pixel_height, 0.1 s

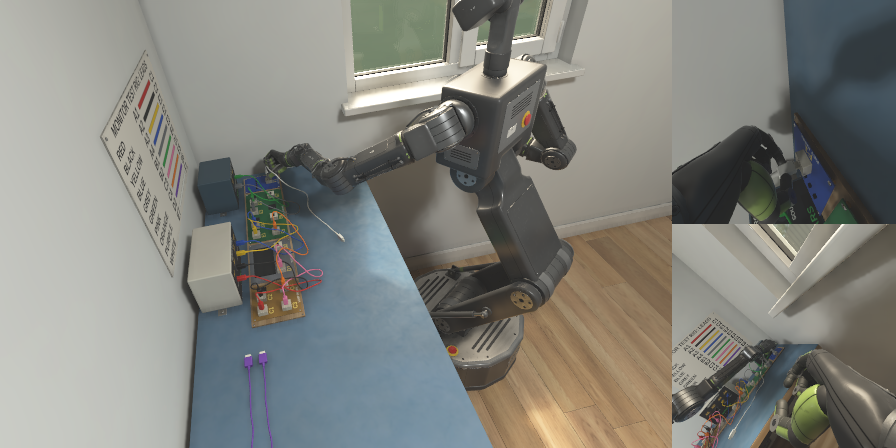R 261 768 1337, -69 9 -72, -72 1 69, 9, tips 18 30 106, 18 64 108, 7 44 74, -10 40 66, -21 39 60. L -350 851 1330, -84 50 -19, 20 -3 -98, 4, tips 18 -33 107, 18 -59 108, 6 -46 62, -10 -44 56, -22 -42 51. Base. Camera 898, -6 65 76, 100 9 0

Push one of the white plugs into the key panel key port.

R423142130500500500501i500500500m500500500r500500500l500500500 L265175040502500500496t504477485i505522484m500500499r500500500l500500500 B500500500
